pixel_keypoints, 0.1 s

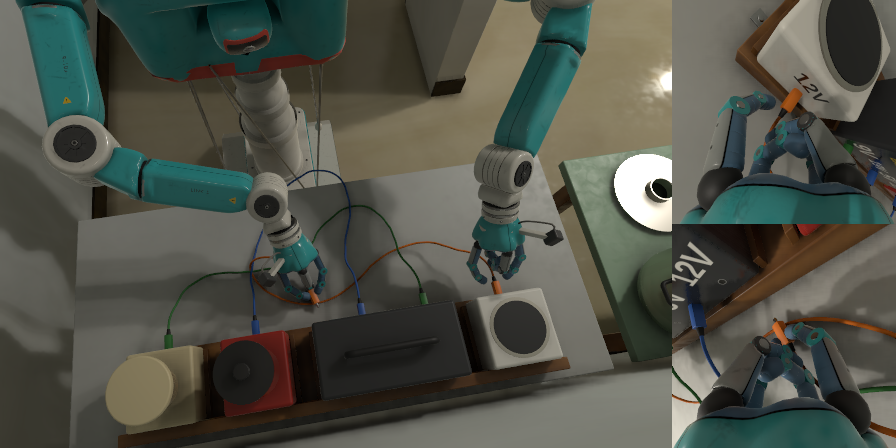R -48 130 821, 31 82 48, -34 -38 86, 0, tips 0 16 97, 11 0 124, 0 -16 72, -11 0 124. L 293 95 786, 12 86 49, 14 48 -87, 0, tips 0 -16 97, 21 0 123, 0 16 71, -21 0 123. Base. Camera 840, 1 -33 -94

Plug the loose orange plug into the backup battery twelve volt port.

R454508513475590506473582507t500507488i487500493m500499508r512500494 L661491500660581497653570503t500493488i500500500m500501507r500500500
